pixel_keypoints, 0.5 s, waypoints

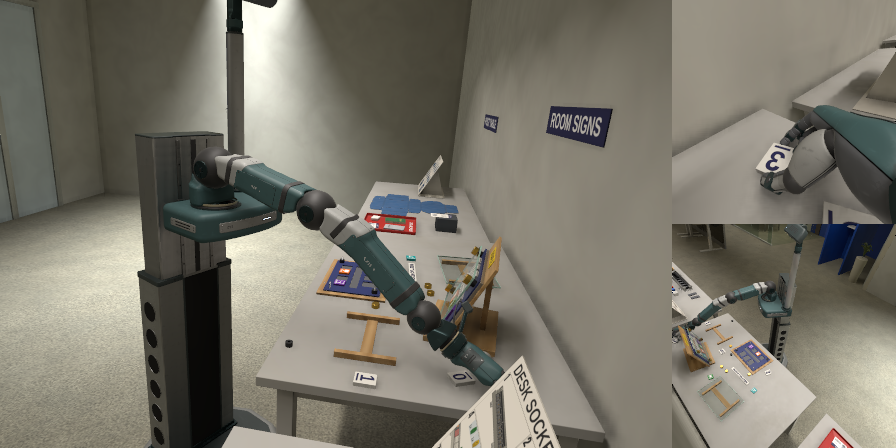R 381 358 967, 70 61 38, 26 28 -93, 31, tips 16 13 124, 16 75 125, 6 44 72. Base. Camera 606, 5 -96 -28

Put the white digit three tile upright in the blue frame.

R615671506643707496652720511t499512499i500491499m500500495 B500500500
